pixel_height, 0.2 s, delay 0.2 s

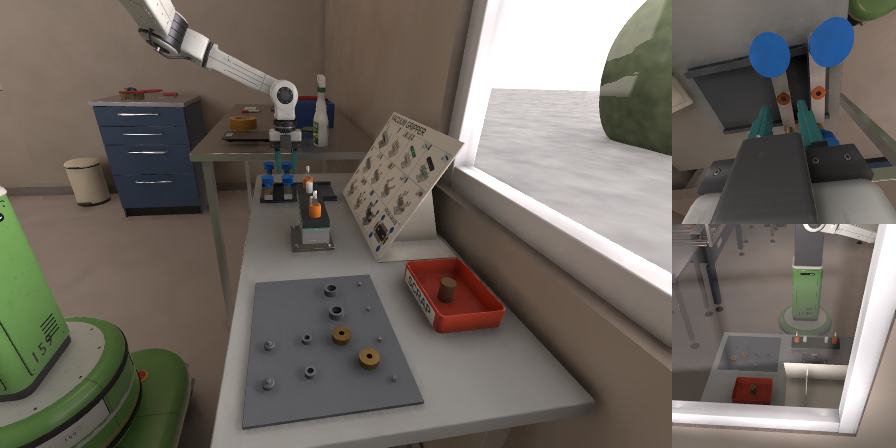R -148 311 987, 0 100 -1, -99 0 -16, 38. Base. Camera 395, 2 45 89, 100 -3 0

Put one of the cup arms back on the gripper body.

R286172072500500500500 B500500500
